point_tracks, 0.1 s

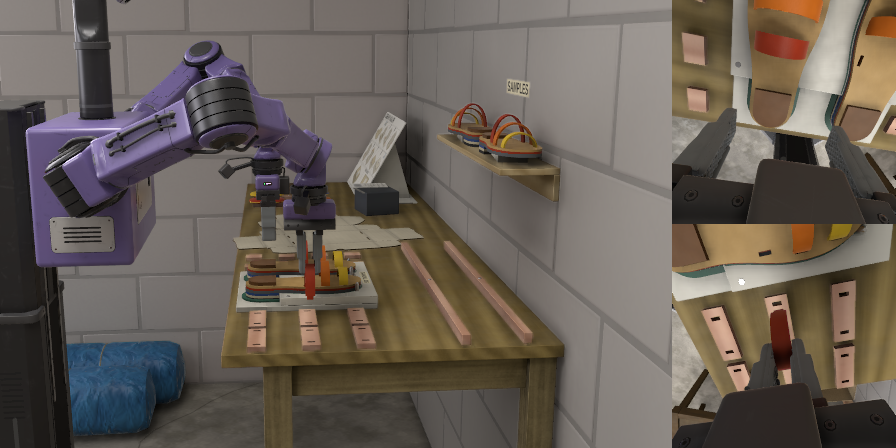R -49 78 1563, 0 98 21, 100 -2 7, 17. L -144 12 1785, 1 98 21, 8 21 -97, 94. Base. Camera 520, 0 -98 -21
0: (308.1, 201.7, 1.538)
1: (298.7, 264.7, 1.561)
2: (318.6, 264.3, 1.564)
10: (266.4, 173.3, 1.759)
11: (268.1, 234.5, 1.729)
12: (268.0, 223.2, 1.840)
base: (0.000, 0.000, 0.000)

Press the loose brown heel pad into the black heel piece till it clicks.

0: (306.7, 193.3, 1.605)
1: (302.1, 253.8, 1.629)
2: (312.4, 253.6, 1.631)
10: (270.0, 158.4, 1.819)
11: (271.5, 217.5, 1.789)
12: (271.1, 207.1, 1.900)
